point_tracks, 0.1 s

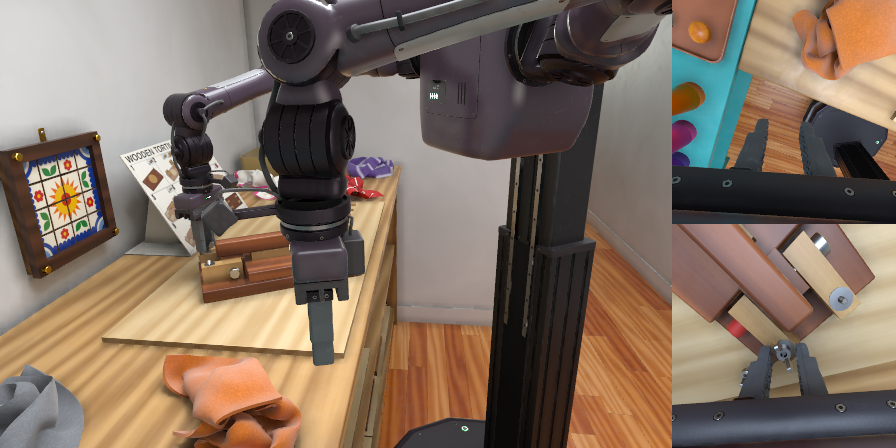R -286 43 1038, 4 94 33, -35 32 -88, 23. L -15 120 485, 4 94 32, -12 -32 94, 31. Base. Camera 1279, -4 -95 -32
0: (197.2, 189.6, 0.999)
1: (210.4, 239.1, 1.057)
2: (198.7, 246.1, 1.019)
10: (313.7, 230.0, 0.446)
11: (318.1, 327.1, 0.509)
12: (322.6, 354.2, 0.461)
base: (0.000, 0.000, 0.000)

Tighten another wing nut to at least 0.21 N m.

0: (196.6, 184.2, 0.994)
1: (207.1, 234.1, 1.054)
2: (200.9, 241.1, 1.013)
10: (313.2, 230.1, 0.446)
11: (317.9, 327.1, 0.509)
12: (322.4, 354.3, 0.461)
